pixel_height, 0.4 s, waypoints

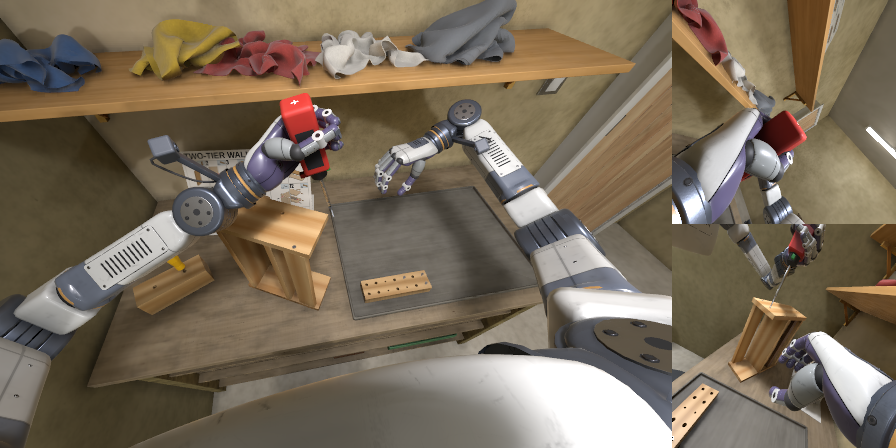R 144 428 446, -33 90 -29, -90 -39 -20, 40, tips 15 19 124, 21 74 125, 4 74 125, -13 75 122, -27 77 109. L -2 180 306, 94 -30 -16, -11 18 -98, 0, tips 18 -40 119, 20 -53 120, 6 -43 118, -11 -42 111, -28 -61 110. Base. Head -14 52. Camera 737, 0 79 61, 100 0 0

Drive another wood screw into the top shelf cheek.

R391188309500500501499t500499500i501501500m499500500r500500500l500500500 L286107571494503520500t502461475i499519492m500502499r500502499l505504499 B500501500 E501500
